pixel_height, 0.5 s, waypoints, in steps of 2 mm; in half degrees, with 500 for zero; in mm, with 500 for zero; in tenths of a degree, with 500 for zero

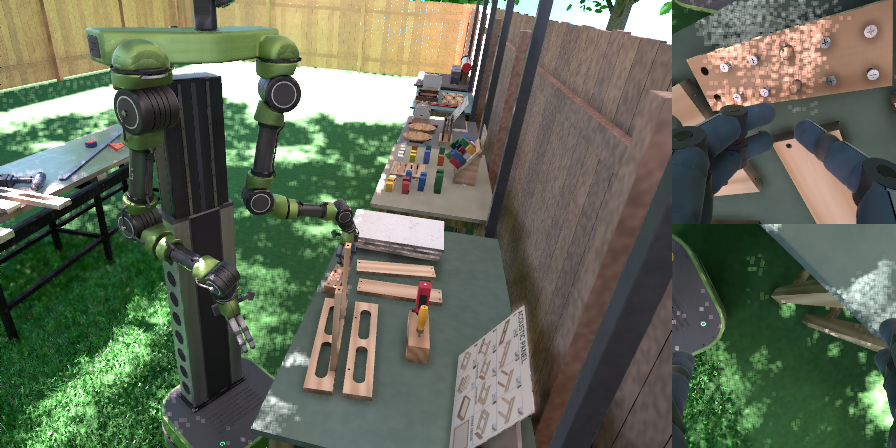R -240 957 1061, 31 94 -15, 48 -29 -82, 126, tips 0 -75 146, 12 74 147, -12 74 147. L 100 991 1566, -4 96 -27, 62 24 75, 13, tips 0 16 146, 12 -15 146, -12 -15 147. Base. Camera 1867, 3 46 89, 100 -6 0

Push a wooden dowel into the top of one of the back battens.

R239337455500500500500 L344266429501498499500t500500500i500500500m500500500 B500500500
